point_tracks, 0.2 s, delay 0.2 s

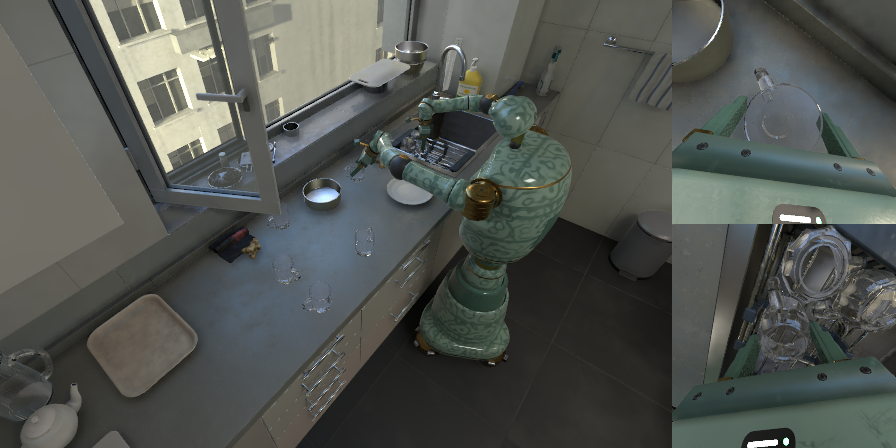R 460 -429 1961, 4 72 70, 5 -70 71, 69. L 95 -276 1789, -53 47 70, 29 -68 68, 98. Base. Camera 1137, -3 -71 -71
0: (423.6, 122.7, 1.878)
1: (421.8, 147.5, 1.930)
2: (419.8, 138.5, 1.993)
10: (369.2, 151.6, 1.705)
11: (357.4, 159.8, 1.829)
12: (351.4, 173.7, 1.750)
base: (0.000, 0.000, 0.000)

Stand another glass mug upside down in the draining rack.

0: (422.0, 125.1, 1.888)
1: (420.0, 149.3, 1.944)
2: (418.6, 141.3, 2.000)
10: (369.0, 151.9, 1.706)
11: (356.0, 162.9, 1.813)
12: (352.6, 170.8, 1.768)
